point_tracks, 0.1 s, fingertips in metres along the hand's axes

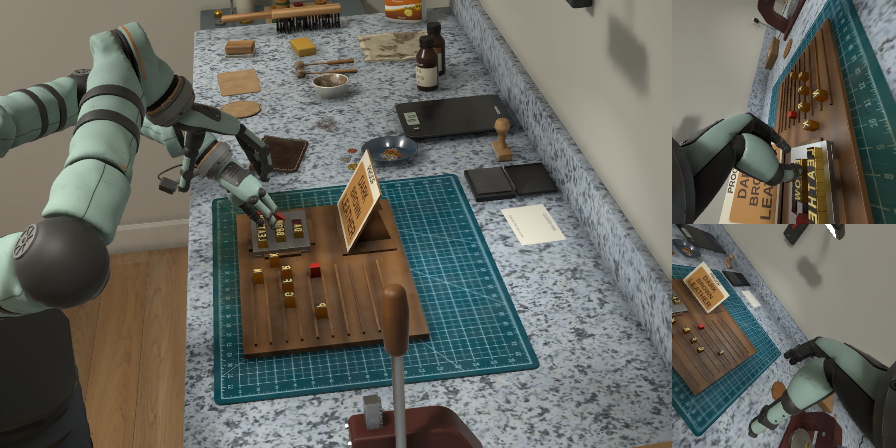R -141 -58 1399, 6 87 49, 96 -19 20, 81, tips 13 -10 103, 18 89 104, 3 90 105. L -115 -3 1827, 42 69 59, -70 -18 69, 10, tips 13 -23 105, 13 -56 105, 6 -37 62. Base. Camera 952, -6 -87 -49
0: (211.0, 87.4, 1.340)
1: (182.6, 183.9, 1.389)
2: (261.6, 169.5, 1.409)
3 thumb: (0.013, -0.010, 0.103)
4 index: (0.018, 0.089, 0.104)
5 middle: (0.003, 0.090, 0.105)
10: (229.8, 168.2, 1.755)
11: (258.6, 219.3, 1.837)
12: (270.7, 222.5, 1.816)
13 thumb: (0.013, -0.023, 0.105)
14 index: (0.013, -0.056, 0.105)
15 middle: (0.006, -0.037, 0.062)
base: (0.000, 0.000, 0.000)

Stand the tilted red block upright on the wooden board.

0: (210.9, 87.4, 1.340)
1: (182.6, 183.8, 1.389)
2: (261.6, 169.5, 1.409)
10: (227.9, 163.5, 1.779)
11: (261.9, 211.9, 1.859)
12: (271.7, 216.1, 1.836)
14 index: (0.013, -0.055, 0.105)
15 middle: (0.005, -0.037, 0.062)
